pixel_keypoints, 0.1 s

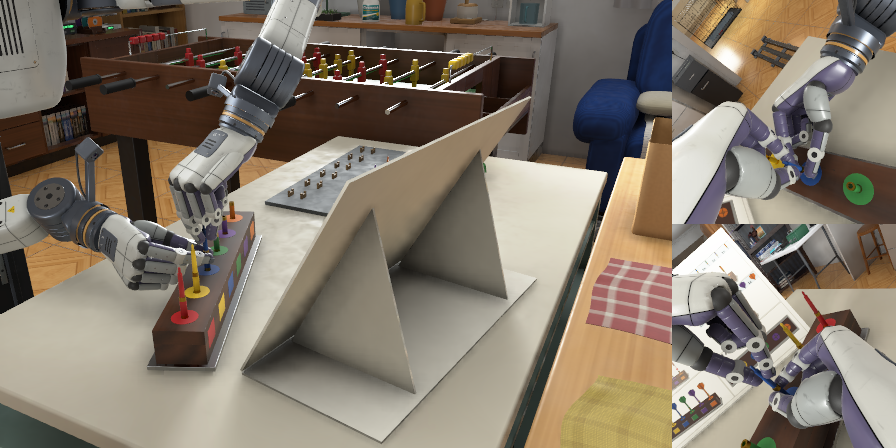R -177 42 853, 94 18 28, 19 38 -90, 0, tips 15 38 124, 16 56 125, 7 44 64, -10 42 57, -22 41 52. L -172 11 838, 1 92 40, 75 -27 60, 0, tips 15 -39 125, 17 -55 126, 6 -45 63, -10 -43 56, -22 -42 50. Base. Camera 448, 0 -92 -40

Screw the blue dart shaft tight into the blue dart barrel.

R274523500367541500367551500t501506498i501493498m500500500r500500500l501499501 L360379499376510494361512504t501489496i502511496m500500500r500500500l500500500 B500500500
